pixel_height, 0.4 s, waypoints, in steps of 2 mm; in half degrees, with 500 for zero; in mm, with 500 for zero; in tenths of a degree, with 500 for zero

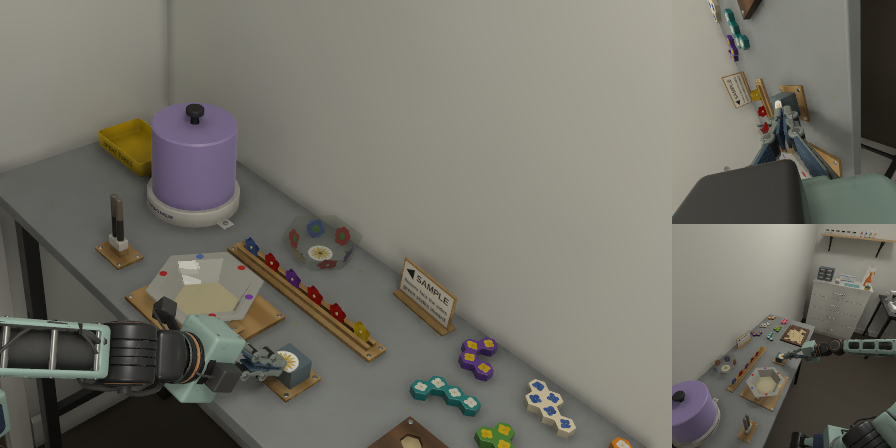R 6 871 853, 58 58 57, -42 82 -40, 0. Base. Camera 1724, 7 59 81, 99 -11 0

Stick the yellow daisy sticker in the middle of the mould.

R275335449496500504499 B500500500
